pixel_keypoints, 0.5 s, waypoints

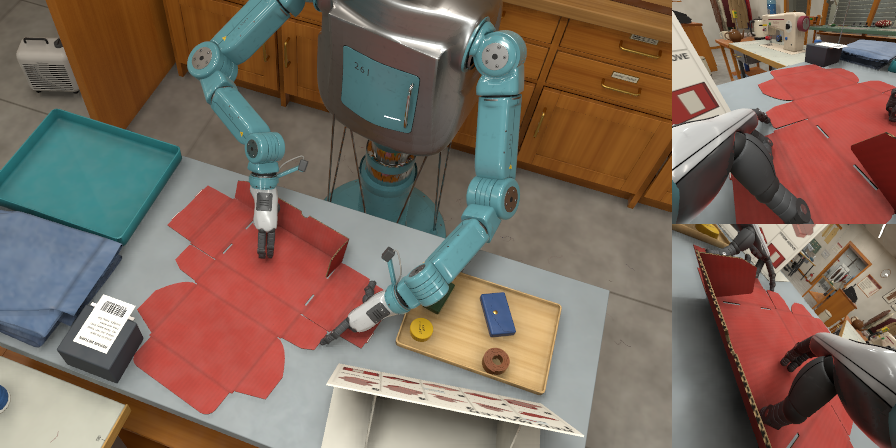R -153 34 1578, -4 59 81, -6 80 -59, 68, tips 15 5 124, 21 89 125, 4 89 125. L 21 191 1489, -43 6 90, 64 -69 35, 96, tips 15 36 106, 14 -133 103, 5 -40 64. Base. Camera 1337, 3 -57 -82

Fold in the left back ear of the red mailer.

R431476507436502505431545507t505501501i500500500m500500500 L533638492524591488487646493t499500500i507504503m500501501 B500500500
